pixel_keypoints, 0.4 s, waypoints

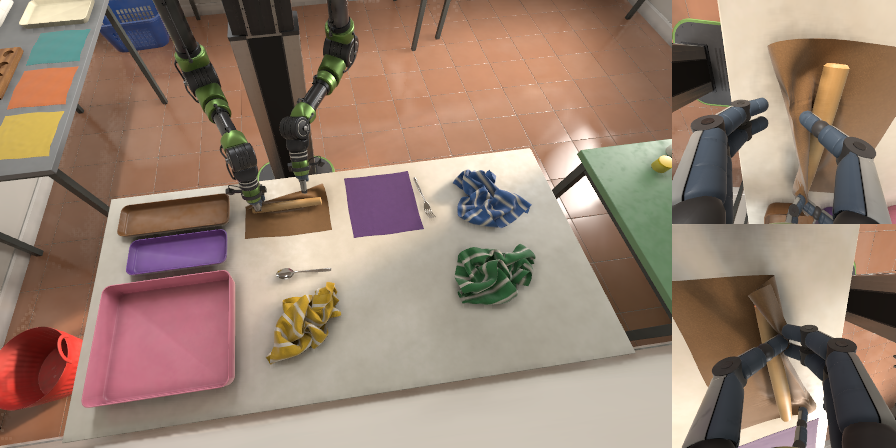R -278 -85 1157, -2 21 98, -13 -97 20, 0, tips 0 -5 142, 12 6 144, -12 5 144. L -119 -148 1192, 1 43 90, 13 89 -43, 34, tips 0 26 145, 12 -25 147, -12 -25 147. Base. Camera 1057, -1 -44 -90

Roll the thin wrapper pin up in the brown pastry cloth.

R415448500t500517489i500486493m500487493 L463410503468450500466429505t500501500i500499500m500499500 B500500500
